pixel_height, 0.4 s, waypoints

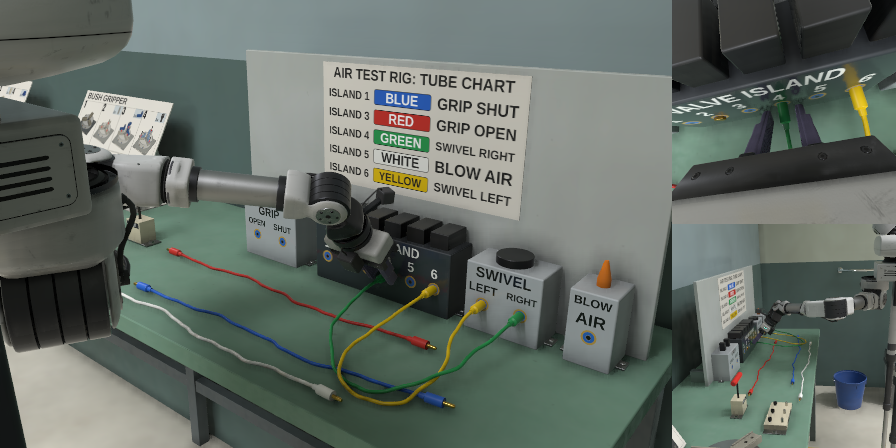R 77 461 1068, 40 77 49, 77 2 -64, 32. Base. Camera 521, 0 33 95, 100 1 0

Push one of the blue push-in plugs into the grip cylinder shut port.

R362251109500494500500
